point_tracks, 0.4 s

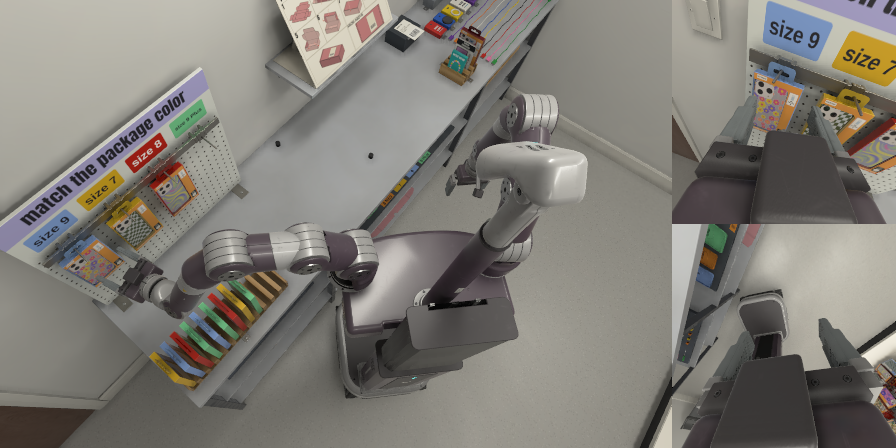R 421 -114 1404, -2 42 91, 99 -9 6, 94. L -570 106 1091, -88 -37 29, 45 -84 31, 74. Base. Camera 1435, 2 -42 -91
0: (474.1, 169.1, 1.295)
1: (445.6, 189.9, 1.400)
2: (479.3, 187.0, 1.408)
10: (147.6, 283.7, 1.055)
11: (123.5, 248.8, 1.105)
12: (100.9, 280.7, 1.076)
base: (0.000, 0.000, 0.000)

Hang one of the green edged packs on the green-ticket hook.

0: (473.7, 168.7, 1.296)
1: (445.3, 189.5, 1.401)
2: (479.0, 186.6, 1.409)
10: (199.1, 258.9, 1.138)
11: (159.6, 244.2, 1.170)
12: (155.8, 278.2, 1.143)
